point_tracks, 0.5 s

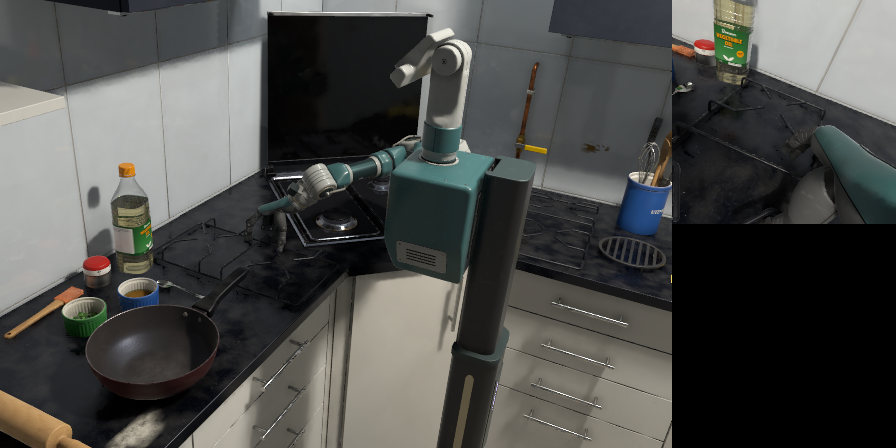R -190 48 1691, -25 96 15, -89 -29 36, 81, tips 15 -1 124, 23 95 125, 6 95 125, -10 40 66, -22 39 60. Base. Camera 1751, 6 -89 -45
0: (274.0, 197.5, 1.673)
1: (279.5, 247.0, 1.673)
2: (247.1, 235.4, 1.710)
3: (0.015, -0.001, 0.124)
4: (0.023, 0.095, 0.125)
5: (0.006, 0.095, 0.125)
6: (-0.010, 0.040, 0.066)
7: (-0.022, 0.039, 0.060)
base: (0.000, 0.000, 0.000)

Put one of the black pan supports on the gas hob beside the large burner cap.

0: (273.7, 200.2, 1.676)
1: (279.2, 249.7, 1.676)
2: (246.8, 237.9, 1.713)
3: (0.015, -0.002, 0.124)
6: (-0.010, 0.040, 0.065)
7: (-0.021, 0.039, 0.060)
